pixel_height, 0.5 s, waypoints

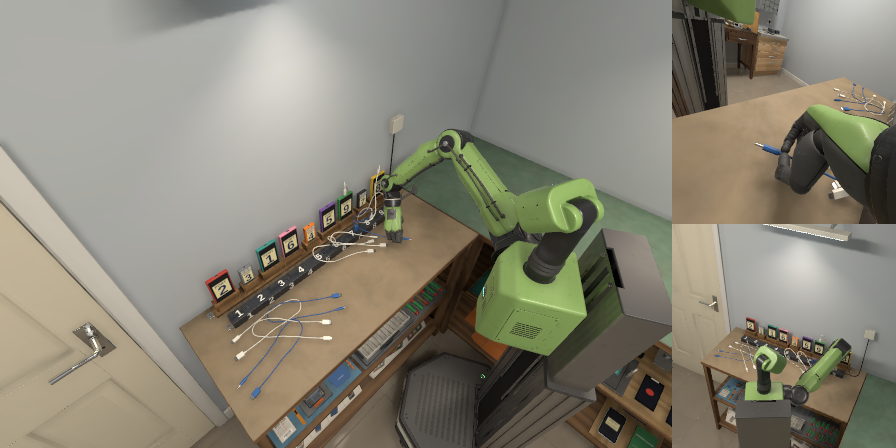R 222 1011 893, 27 96 -11, -30 -3 -95, 0, tips 18 38 106, 20 52 108, 6 44 71, -10 40 63. Base. Camera 1041, -2 72 70, 100 3 0

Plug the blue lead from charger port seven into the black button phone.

R400238038500500499500t501503498i501496498m500500500r500501501 B500500500
